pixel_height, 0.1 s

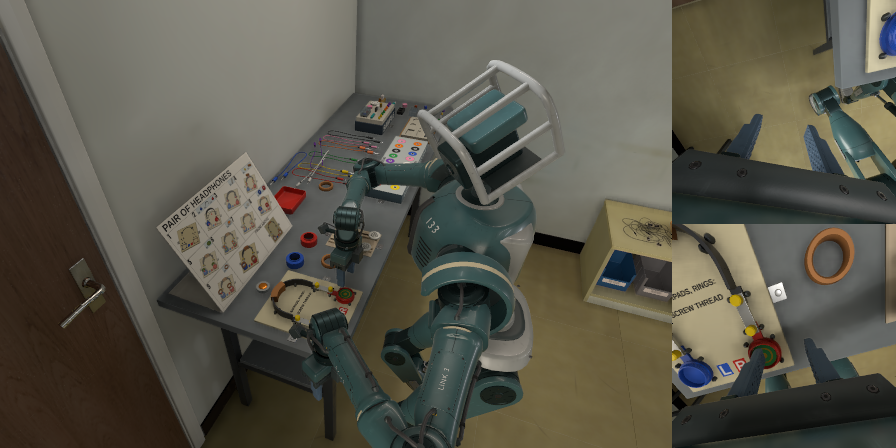R 26 894 880, 0 100 -1, 46 1 89, 53. L -19 883 528, -1 100 1, 74 0 67, 57. Base. Camera 950, 0 62 78, 100 0 0

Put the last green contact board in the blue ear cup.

R346259058500500500500 L328384066500500500500 B500500500
